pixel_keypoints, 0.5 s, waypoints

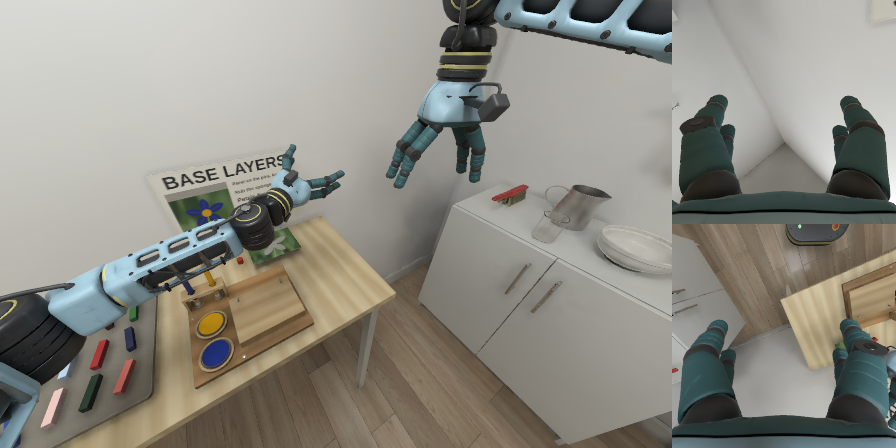R 164 -86 380, 0 80 60, -99 9 -12, 112, tips 19 -66 131, 19 66 131, -19 66 131, -19 -66 131. L -53 -137 545, 43 -64 63, -86 -49 10, 112, tips 19 66 131, 19 -66 131, -19 -66 131, -19 66 131. Base. Camera 547, 0 -80 -60

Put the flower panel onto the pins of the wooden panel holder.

R618301499 L455491649446504692462443677i500500500m500500500 B500500500
